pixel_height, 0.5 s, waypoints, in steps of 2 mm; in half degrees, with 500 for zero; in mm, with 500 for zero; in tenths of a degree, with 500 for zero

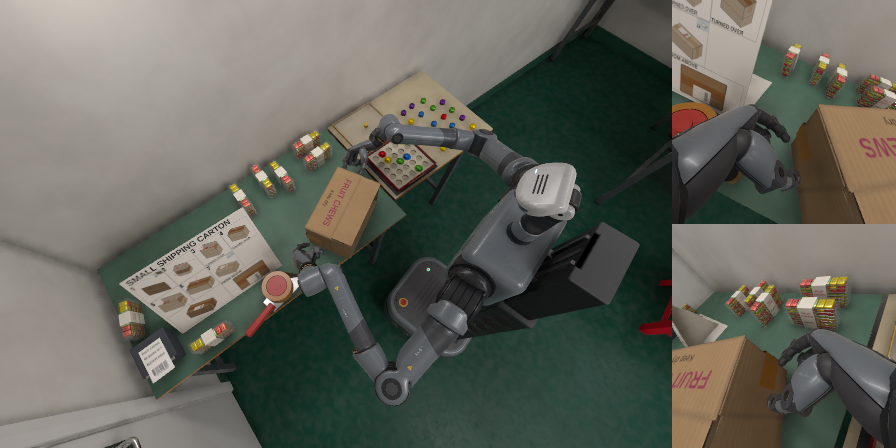R 43 1070 694, -23 54 -81, -81 35 46, 28, tips 17 16 124, 26 77 125, 6 44 75, -13 40 67. L -107 1071 365, 43 68 59, 90 -33 -28, 27, tips 17 -16 124, 26 -76 125, 6 -43 75, -13 -40 67. Base. Camera 1968, -2 92 40, 100 2 0

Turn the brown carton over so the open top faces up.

R354170452522501565500t500500500i500499500m500500500r500500500 L316249451522501565501t500500500i500500500m500500500r500500500 B500500500
